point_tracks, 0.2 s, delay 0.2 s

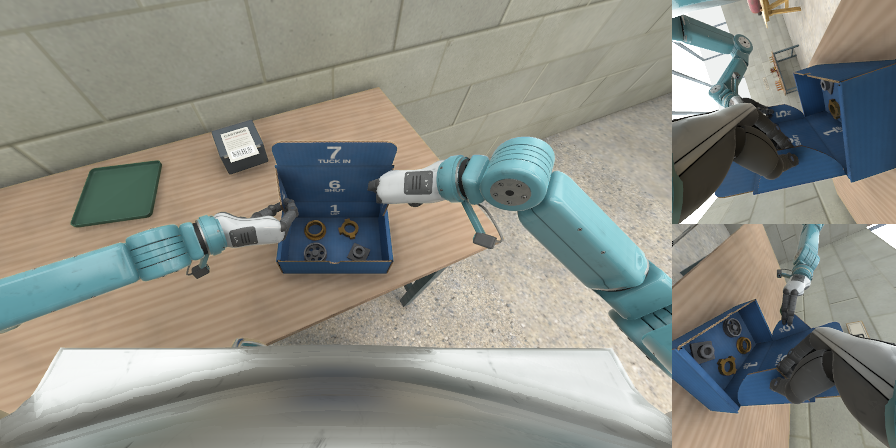R 94 -52 505, -10 0 99, -99 -7 -10, 0, tips 15 35 123, 20 47 124, 4 47 122. L -100 -32 528, 30 -53 79, -95 -16 26, 0, tips 16 -35 123, 20 -48 124, 4 -47 124. Base. Head 0 60. Camera 595, 0 -50 -87
0: (408.3, 187.0, 0.386)
1: (389.7, 196.0, 0.506)
2: (379.5, 195.2, 0.504)
3: (0.015, 0.035, 0.123)
4: (0.020, 0.047, 0.124)
5: (0.004, 0.047, 0.122)
10: (250.9, 242.2, 0.433)
11: (279.9, 206.0, 0.530)
12: (289.0, 207.5, 0.525)
13: (0.016, -0.035, 0.123)
14: (0.020, -0.048, 0.124)
15: (0.004, -0.047, 0.124)
base: (0.000, 0.000, 0.000)
head: (0.001, 1.048)

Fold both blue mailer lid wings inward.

0: (407.4, 224.3, 0.397)
1: (389.4, 212.0, 0.516)
2: (379.3, 211.5, 0.513)
3: (0.018, 0.061, 0.111)
4: (0.019, 0.029, 0.114)
5: (0.005, 0.043, 0.120)
10: (255.3, 265.7, 0.463)
11: (280.2, 216.7, 0.541)
12: (289.2, 218.8, 0.537)
13: (0.019, -0.062, 0.112)
14: (0.019, -0.030, 0.114)
15: (0.005, -0.041, 0.120)
head: (-0.002, 1.048)
